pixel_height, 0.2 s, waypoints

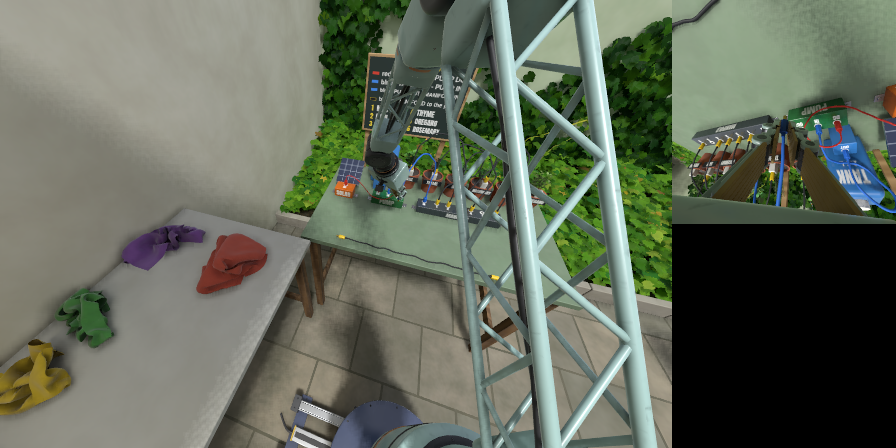R 280 630 779, 43 82 38, -68 2 73, 14. Base. Camera 782, 0 73 69, 100 0 0

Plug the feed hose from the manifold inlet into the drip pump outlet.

R398187152513491486486 B500500500
